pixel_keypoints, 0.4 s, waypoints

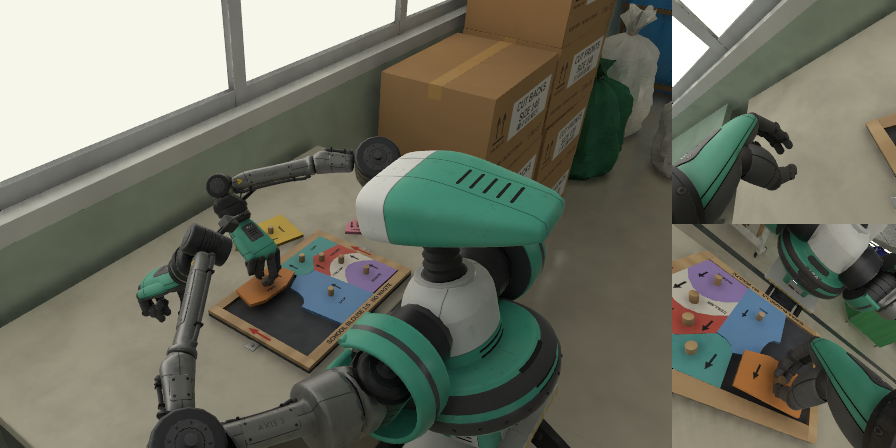R -155 114 1330, -2 83 56, 75 38 -54, 6, tips 16 36 124, 24 57 125, 6 57 126, -10 43 57, -22 41 51. L -298 166 1117, -1 83 55, 93 20 -29, 22, tips 15 -29 125, 24 -66 126, 6 -66 125, -10 -40 66, -22 -39 60. Base. Camera 891, 1 -83 -55

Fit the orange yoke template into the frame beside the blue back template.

R425512503425576502431582504t501508498i499496499m501496498r500500500l500500500 L327556500348639499326629500t500500500i500500500m500500500r500500500l501500499 B500500500
